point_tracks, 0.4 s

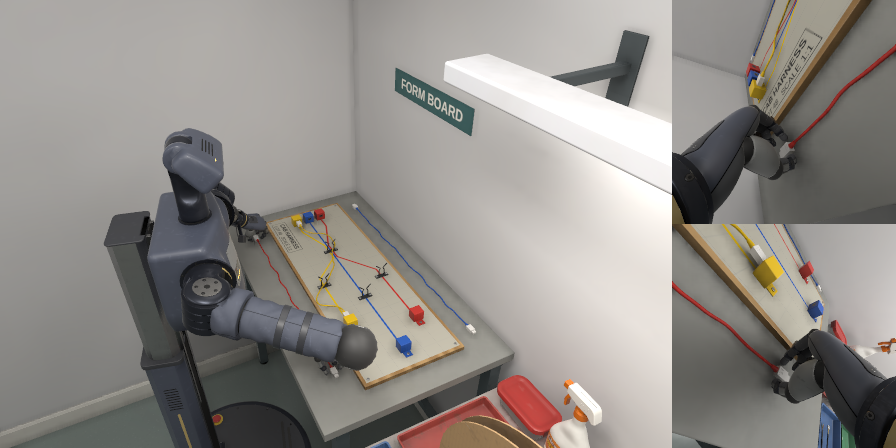R -9 410 1432, 16 93 34, 90 -28 34, 14, tips 15 27 124, 15 67 125, 7 43 74, -10 40 66, -22 39 60. L -310 55 1969, -14 55 82, -91 27 -33, 14, tips 15 -27 124, 15 -67 125, 6 -43 74, -10 -40 66, -22 -39 60. Base. Camera 1148, -4 -82 -57
0: (325.2, 330.8, 1.391)
1: (326.7, 368.9, 1.426)
2: (337.3, 364.5, 1.437)
3: (0.015, 0.027, 0.124)
4: (0.015, 0.067, 0.125)
5: (0.007, 0.043, 0.074)
6: (-0.010, 0.040, 0.066)
7: (-0.022, 0.039, 0.060)
10: (256.3, 220.0, 1.870)
11: (252.0, 238.2, 1.963)
12: (260.2, 235.8, 1.974)
13: (0.015, -0.027, 0.124)
14: (0.015, -0.067, 0.125)
15: (0.006, -0.043, 0.074)
16: (-0.010, -0.040, 0.066)
17: (-0.022, -0.039, 0.060)
base: (0.000, 0.000, 0.000)

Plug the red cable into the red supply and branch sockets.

0: (325.3, 331.2, 1.391)
1: (328.1, 368.7, 1.428)
2: (335.9, 365.5, 1.436)
3: (0.015, 0.033, 0.124)
4: (0.016, 0.058, 0.125)
5: (0.006, 0.044, 0.073)
7: (-0.021, 0.039, 0.060)
10: (256.3, 220.0, 1.870)
11: (252.9, 237.9, 1.965)
12: (259.3, 236.1, 1.973)
13: (0.015, -0.032, 0.125)
14: (0.016, -0.059, 0.126)
15: (0.006, -0.044, 0.075)
17: (-0.021, -0.039, 0.060)
